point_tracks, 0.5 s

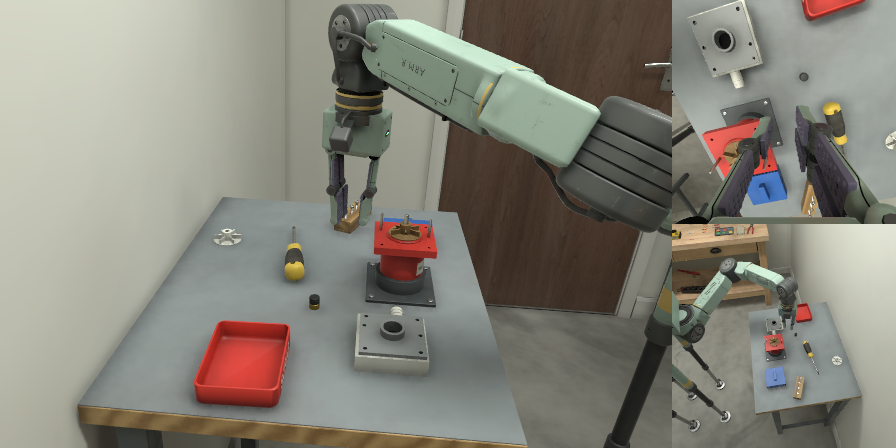R 23 -21 789, -5 90 43, -94 -18 28, 25. Base. Camera 473, 4 -90 -43
0: (356.1, 128.5, 0.738)
1: (365.8, 211.7, 0.783)
2: (336.2, 206.3, 0.795)
base: (0.000, 0.000, 0.000)

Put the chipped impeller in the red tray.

0: (412.9, 125.6, 0.782)
1: (419.5, 204.4, 0.828)
2: (390.7, 199.6, 0.840)
